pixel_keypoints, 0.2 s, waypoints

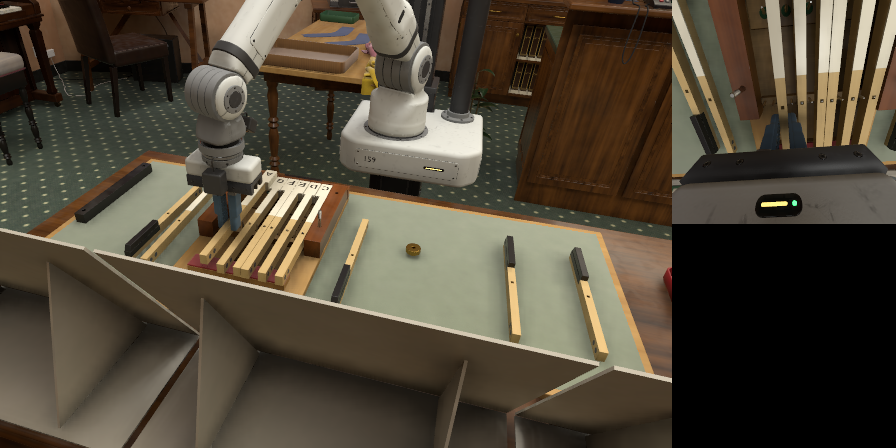R -183 -5 821, -4 83 56, 97 17 -18, 11. Base. Camera 529, 4 -83 -55

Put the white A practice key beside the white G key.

R387404503388496502399499504
